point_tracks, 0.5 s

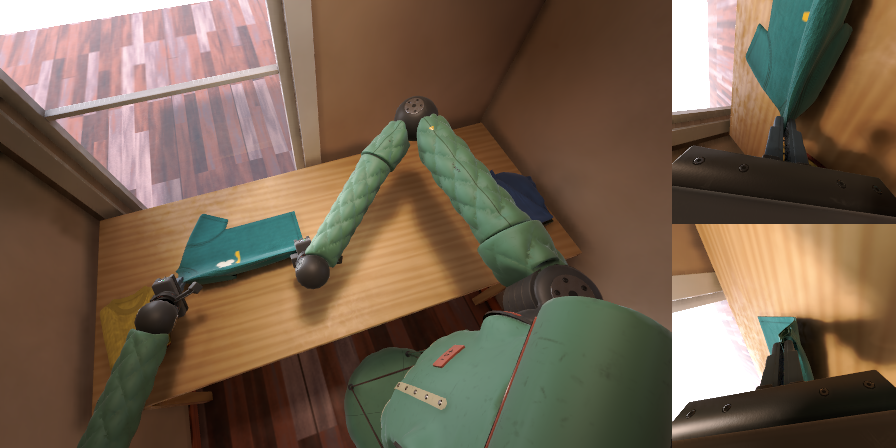R -107 76 979, -22 -23 95, 23 93 28, 4. L -472 178 918, -22 -23 95, 23 93 29, 4. Base. Camera 1001, 0 -47 -88
0: (307.0, 259.2, 0.866)
1: (301.0, 243.1, 0.976)
2: (302.8, 249.8, 0.983)
10: (167.1, 300.7, 0.804)
11: (180.6, 285.3, 0.921)
12: (177.5, 278.2, 0.915)
base: (0.000, 0.000, 0.000)

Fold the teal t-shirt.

0: (310.9, 273.8, 0.885)
1: (304.2, 254.5, 0.992)
2: (305.7, 259.8, 0.999)
10: (175.0, 316.2, 0.824)
11: (186.2, 296.7, 0.939)
12: (182.9, 289.8, 0.930)
